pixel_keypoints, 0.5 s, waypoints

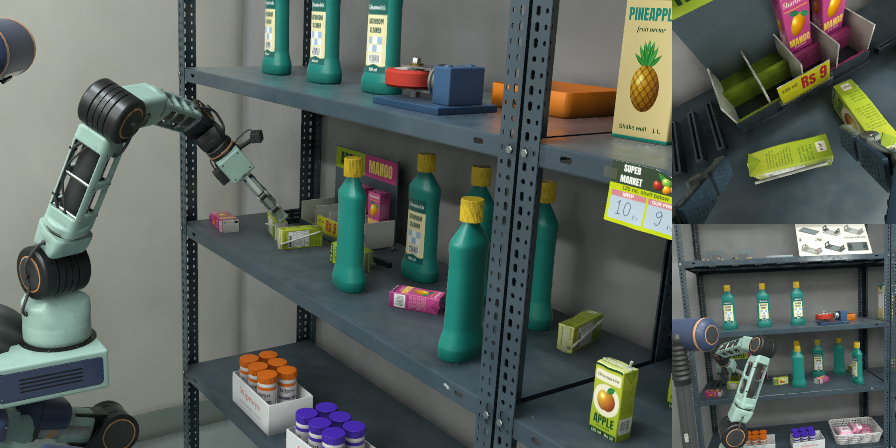R -138 -33 1959, 60 69 40, 28 28 -92, 123. Base. Camera 532, 3 -97 -25

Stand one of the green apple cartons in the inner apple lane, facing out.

R414433504432485503446510503
